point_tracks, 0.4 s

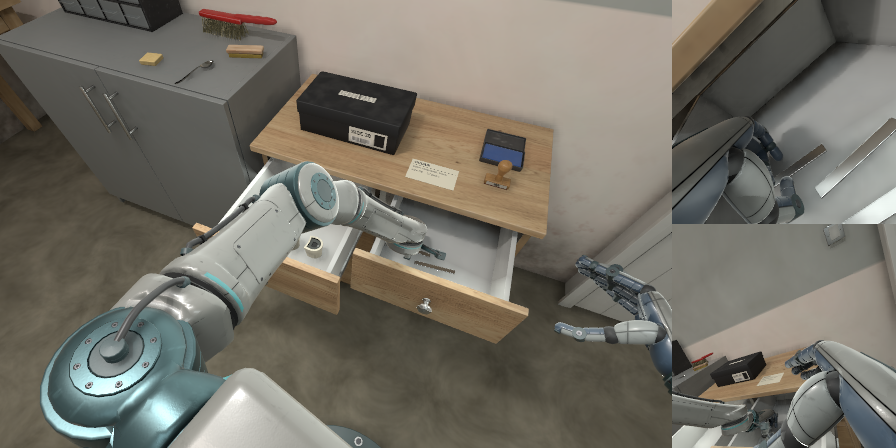R 355 104 506, -74 -19 65, 50 -80 34, 93, tips 15 -10 122, 21 103 119, 4 105 123, -13 105 119, -28 101 98. L 208 67 961, 0 60 80, -39 73 -56, 8, tips 17 -29 104, 17 -68 106, 7 -36 87, -9 -32 78, -18 -32 70. Camera 816, 0 -60 -80
0: (689.9, 324.0, 0.429)
1: (565.0, 327.9, 0.487)
2: (585.1, 261.4, 0.526)
3: (0.015, -0.010, 0.122)
4: (0.021, 0.103, 0.119)
5: (0.004, 0.105, 0.123)
6: (-0.013, 0.105, 0.119)
7: (-0.028, 0.101, 0.098)
10: (417.6, 220.8, 0.865)
11: (408.0, 250.8, 0.953)
12: (410.7, 243.0, 0.969)
13: (0.017, -0.029, 0.104)
14: (0.017, -0.068, 0.106)
15: (0.007, -0.036, 0.087)
16: (-0.009, -0.032, 0.078)
17: (-0.018, -0.032, 0.070)

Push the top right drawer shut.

0: (690.2, 324.3, 0.428)
1: (565.1, 328.1, 0.487)
2: (585.2, 261.5, 0.525)
10: (421.5, 210.0, 0.792)
11: (410.6, 243.5, 0.880)
12: (413.5, 235.4, 0.895)
13: (0.017, -0.028, 0.104)
14: (0.017, -0.066, 0.105)
16: (-0.009, -0.031, 0.078)
17: (-0.017, -0.032, 0.070)
